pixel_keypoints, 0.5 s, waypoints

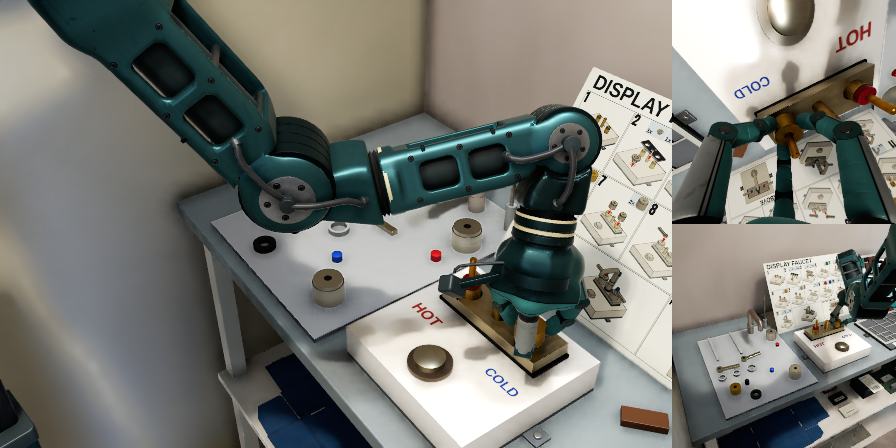R 222 120 844, 13 64 76, 34 -75 57, 28, tips 0 -18 151, 22 13 152, -21 12 154. Base. Camera 693, -4 -80 -59

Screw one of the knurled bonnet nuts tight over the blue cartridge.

R721552499704675499688615505t500496501i503502500m497501500 B500500500
